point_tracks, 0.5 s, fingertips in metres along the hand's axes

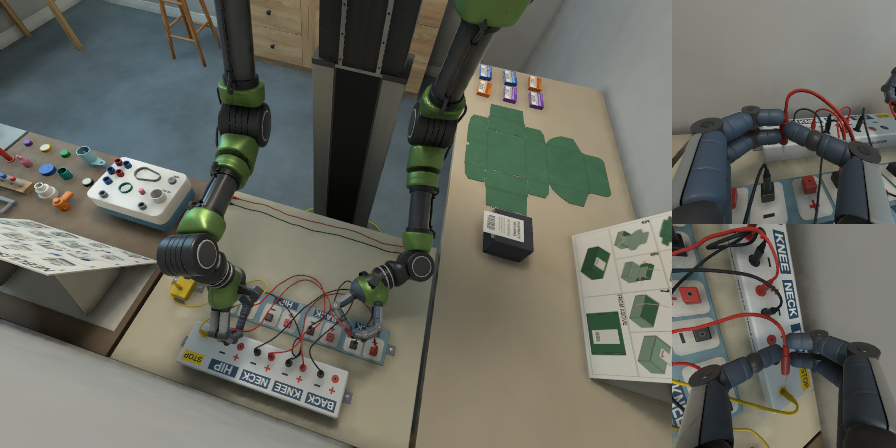R -212 238 669, 9 94 34, -31 35 -89, 3, tips 0 -9 129, 12 10 130, -12 11 131. L 27 239 661, -45 73 -50, -89 -38 25, 0, tips 0 8 126, 12 -8 130, -12 -9 130. Base. Camera 810, 6 -52 -85
0: (225.8, 284.9, 0.628)
1: (240.2, 329.7, 0.679)
2: (234.0, 336.7, 0.659)
3 thumb: (0.000, -0.009, 0.129)
4 index: (0.012, 0.010, 0.130)
5 middle: (-0.012, 0.011, 0.131)
10: (370.1, 287.7, 0.722)
11: (343.6, 332.7, 0.664)
12: (352.0, 337.1, 0.659)
13 thumb: (0.000, 0.008, 0.126)
14 index: (0.012, -0.008, 0.130)
15 middle: (-0.012, -0.009, 0.130)
base: (0.000, 0.000, 0.000)

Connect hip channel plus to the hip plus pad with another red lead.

0: (221.6, 279.7, 0.652)
1: (239.8, 331.6, 0.667)
2: (232.4, 336.1, 0.650)
3 thumb: (0.000, -0.002, 0.125)
4 index: (0.012, 0.006, 0.128)
5 middle: (-0.012, 0.004, 0.128)
10: (370.0, 287.7, 0.722)
11: (343.5, 332.7, 0.664)
12: (351.9, 337.1, 0.659)
13 thumb: (0.000, -0.007, 0.113)
14 index: (0.012, 0.006, 0.120)
15 middle: (-0.012, 0.006, 0.120)
